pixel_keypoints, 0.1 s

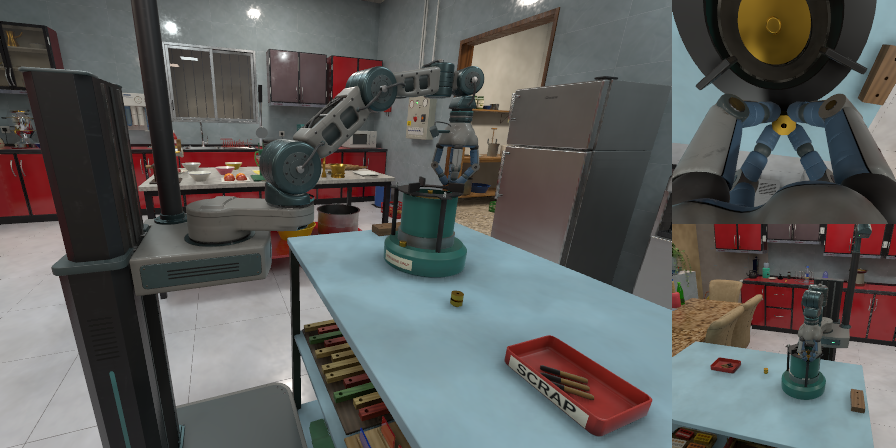R 337 -127 916, -3 96 29, 26 -28 92, 19, tips 0 -18 157, 18 0 157, 0 19 157, -19 0 157. Base. Camera 374, 2 -96 -29

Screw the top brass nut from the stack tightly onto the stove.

R620369500613434511616433490t500520489i472500482m500472482r528500483 B500500500
